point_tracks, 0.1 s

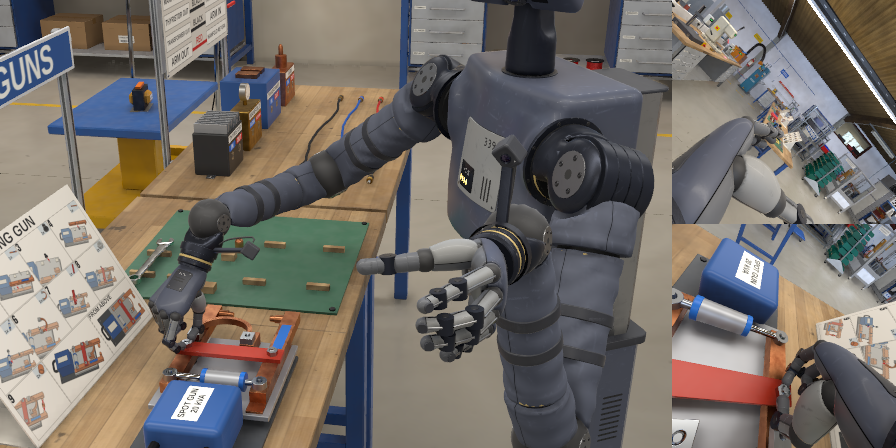R -258 211 1534, 1 91 41, -53 35 -77, 5, tips 17 33 106, 19 60 108, 6 45 63, -10 42 56, -22 42 51. L 54 55 782, -92 13 -37, -40 -27 88, 96, tips 15 12 123, 21 -106 124, 4 -106 125, -13 -107 122, -28 -104 102. Base. Camera 872, -1 -91 -41
0: (178.9, 283.9, 1.485)
1: (189.6, 342.5, 1.544)
2: (179.9, 349.3, 1.524)
3: (0.017, 0.033, 0.106)
4: (0.019, 0.060, 0.108)
5: (0.006, 0.045, 0.063)
6: (-0.010, 0.042, 0.056)
7: (-0.022, 0.042, 0.051)
10: (512.9, 265.5, 0.827)
11: (368.7, 265.6, 0.833)
12: (429.7, 310.1, 0.731)
13: (0.015, 0.012, 0.123)
14: (0.021, -0.106, 0.124)
15: (0.004, -0.106, 0.125)
16: (-0.013, -0.107, 0.122)
17: (-0.028, -0.104, 0.102)
base: (0.000, 0.000, 0.000)

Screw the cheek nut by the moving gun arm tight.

0: (180.2, 284.9, 1.484)
1: (191.1, 344.8, 1.539)
2: (180.5, 348.4, 1.529)
3: (0.018, 0.039, 0.103)
4: (0.020, 0.052, 0.103)
6: (-0.011, 0.042, 0.057)
10: (513.6, 266.2, 0.826)
11: (369.2, 266.3, 0.832)
12: (430.4, 311.0, 0.731)
